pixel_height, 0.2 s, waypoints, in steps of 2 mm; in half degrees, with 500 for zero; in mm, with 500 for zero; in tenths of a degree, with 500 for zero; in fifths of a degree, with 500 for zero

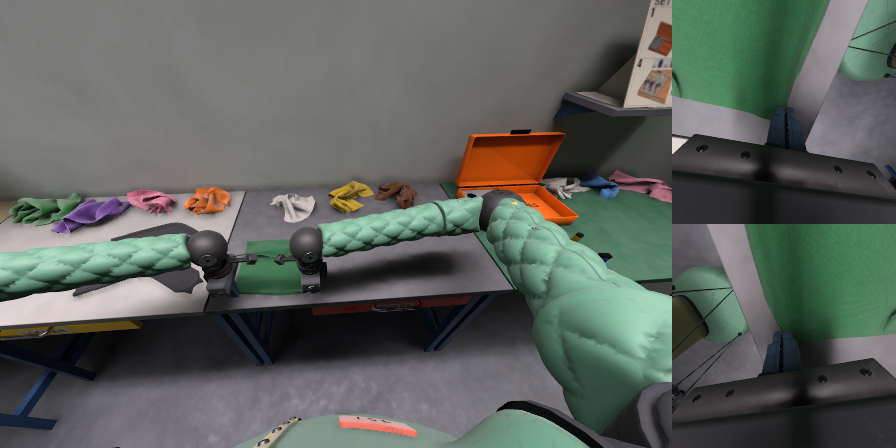R -68 628 357, 0 100 0, -8 0 100, 2. L -308 628 343, 0 100 0, 8 0 -100, 2. Base. Head -5 44. Camera 1441, 0 70 71, 100 0 0

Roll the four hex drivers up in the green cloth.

R312287407500500500498 L233291407500500500498 B500500500
